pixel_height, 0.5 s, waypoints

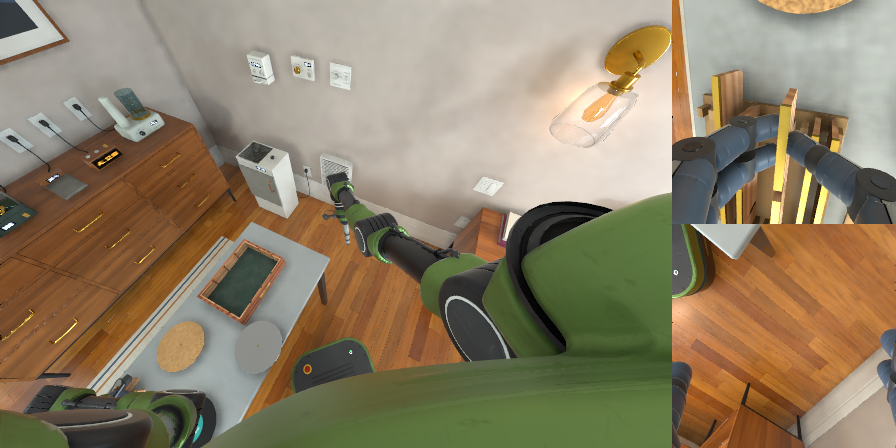R 30 864 537, 0 100 0, -32 0 95, 126, tips 0 -75 146, 12 74 147, -12 74 147. L -661 911 -86, -22 97 8, 88 23 -42, 0, tips 0 8 144, 12 -9 146, -12 -9 146. Base. Camera 1010, 0 84 54, 100 0 0

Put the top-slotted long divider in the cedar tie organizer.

R341227146500500500500 L121387188506501535500t500480488i500517492m500517492 B500500500
